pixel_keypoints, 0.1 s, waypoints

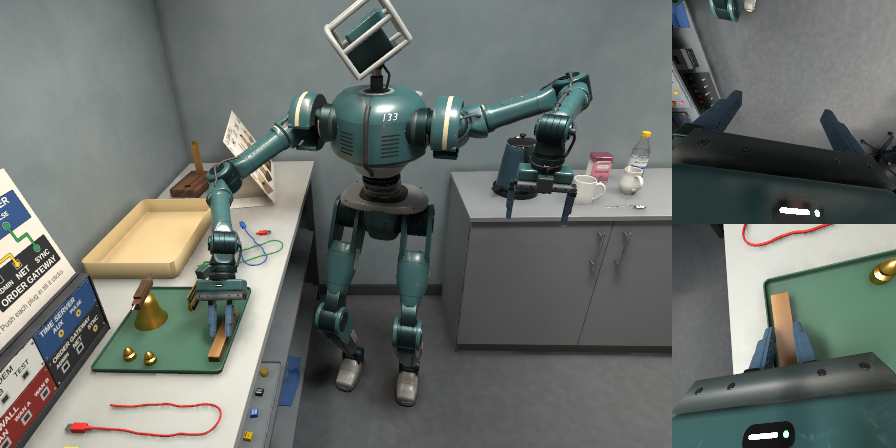R -271 253 1043, 2 98 -19, -100 3 4, 25. L 473 -20 1050, 4 87 49, 95 12 -30, 110. Base. Camera 750, -4 -87 -49

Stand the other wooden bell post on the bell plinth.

R384582500390659500374659500 L707415500 B500500500
